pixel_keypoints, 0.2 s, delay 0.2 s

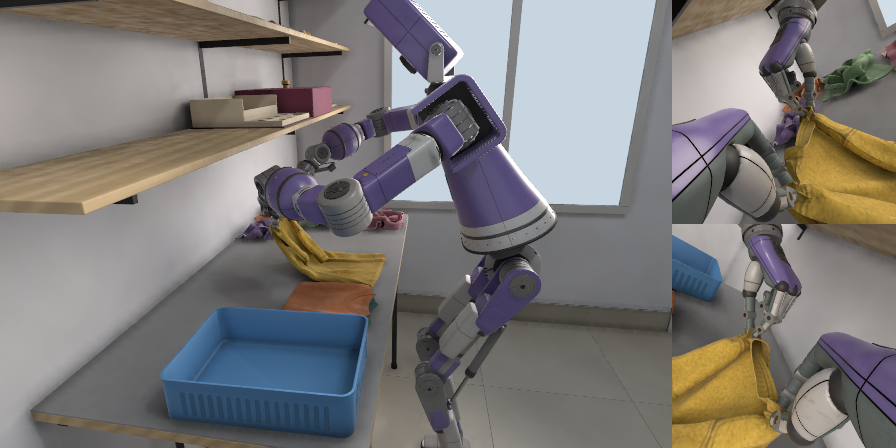R -154 -45 1418, -15 98 13, -69 -1 -73, 0, tips 16 39 123, 16 54 124, 6 45 63, -11 43 56. L -182 -1 1289, -3 84 55, 26 54 -80, 0, tips 14 -40 123, 16 -55 124, 7 -45 63, -10 -43 56. Base. Camera 569, -3 -95 -32

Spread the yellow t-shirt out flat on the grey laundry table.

R447440516443492514438492514t501513495i502489496m500500500r500500500 L425464512427517515425510514t502487495i502511495r500500500 B500500500
